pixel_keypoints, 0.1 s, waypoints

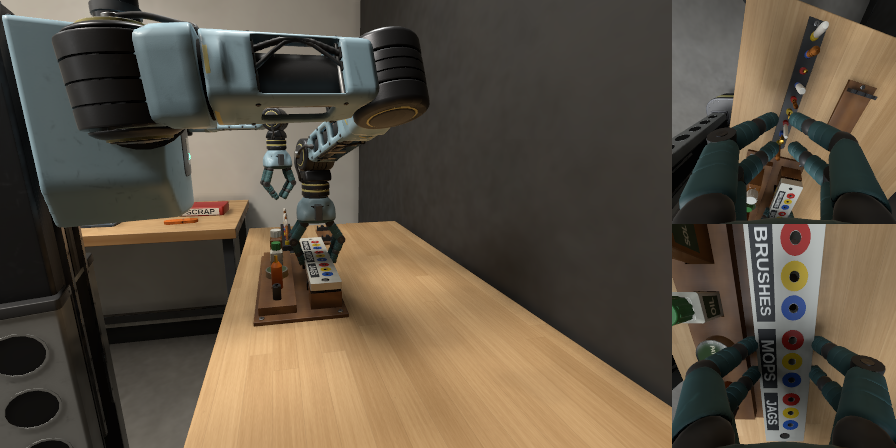R -44 70 736, 0 97 25, 98 -4 18, 52, tips 19 -33 131, 19 35 131, -19 35 131, -19 -33 131. L -177 -93 1018, 1 97 25, 90 -11 42, 10, tips 19 13 131, 19 -13 130, -19 -13 131, -19 13 131. Base. Camera 309, -1 -97 -25

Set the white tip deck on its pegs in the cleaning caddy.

R479467500467547503492544498t500518496i500470491m500470491r500530491 L440395500446453497439455501t500500500i500501500m500500500r500500500 B500500500
